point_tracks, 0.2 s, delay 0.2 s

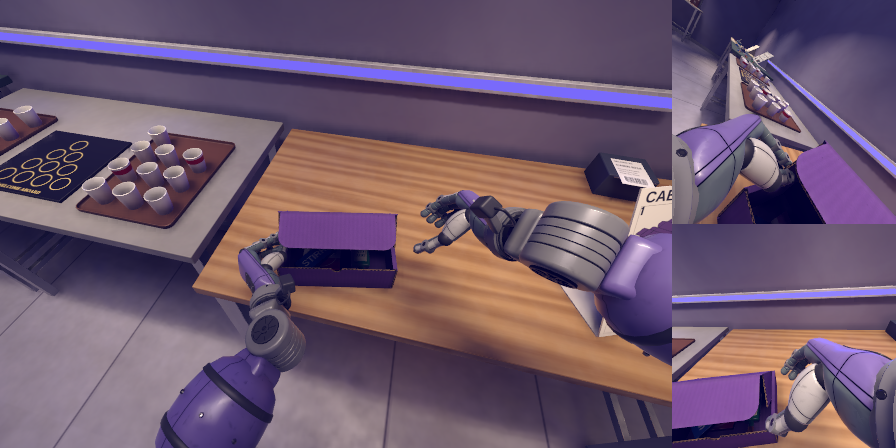R 152 10 493, -55 36 75, 38 -69 61, 63, tips 15 8 124, 21 86 125, 4 86 125, -12 86 121. L -117 31 591, 34 -50 80, 94 27 -23, 0, tips 15 -36 125, 20 -50 126, 4 -50 124, -13 -49 120. Base. Head 0 49. Camera 589, 0 -65 -76
0: (492.2, 198.9, 0.403)
1: (419.6, 247.1, 0.468)
2: (428.9, 212.6, 0.518)
3: (0.015, 0.008, 0.124)
4: (0.021, 0.086, 0.125)
5: (0.004, 0.086, 0.125)
6: (-0.012, 0.086, 0.121)
10: (242.9, 276.5, 0.496)
11: (282.0, 239.7, 0.589)
12: (273.2, 237.0, 0.594)
13: (0.015, -0.036, 0.125)
14: (0.020, -0.050, 0.126)
15: (0.004, -0.050, 0.124)
16: (-0.013, -0.049, 0.120)
base: (0.000, 0.000, 0.000)
head: (0.001, 0.860)

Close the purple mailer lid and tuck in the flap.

0: (411.9, 137.4, 0.417)
1: (385.6, 217.9, 0.462)
2: (384.2, 189.6, 0.525)
3: (0.015, 0.007, 0.124)
4: (0.021, 0.085, 0.125)
5: (0.004, 0.085, 0.125)
10: (243.0, 276.5, 0.496)
11: (282.1, 239.9, 0.590)
12: (273.4, 237.2, 0.594)
13: (0.017, -0.047, 0.121)
14: (0.020, -0.041, 0.122)
15: (0.004, -0.049, 0.123)
head: (0.003, 0.860)
